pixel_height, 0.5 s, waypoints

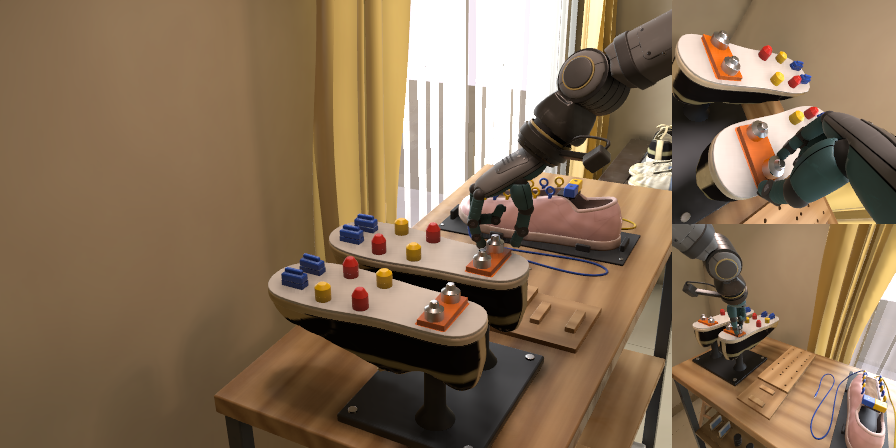R 175 431 864, 1 100 0, -100 1 6, 17, tips 13 18 105, 13 60 105, 5 36 62. Base. Camera 612, -2 42 91, 100 6 0

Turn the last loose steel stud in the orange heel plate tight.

R496238182500359501498t500503500i500498500m500500499 B500500500
